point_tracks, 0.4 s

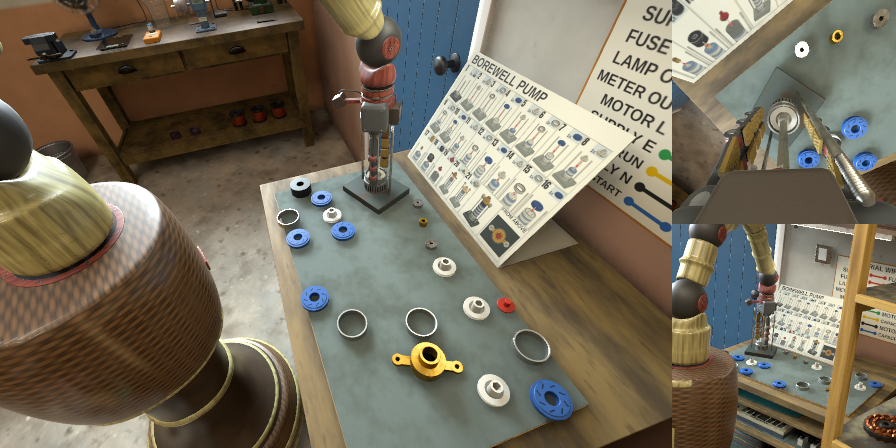R 97 -131 770, 8 69 72, -25 71 -65, 65. Base. Camera 555, -8 -69 -72
0: (376.1, 122.3, 0.684)
1: (378.4, 157.9, 0.798)
2: (372.3, 179.3, 0.743)
base: (0.000, 0.000, 0.000)

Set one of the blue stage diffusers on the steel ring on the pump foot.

0: (376.1, 112.5, 0.668)
1: (378.5, 150.2, 0.782)
2: (372.2, 171.5, 0.726)
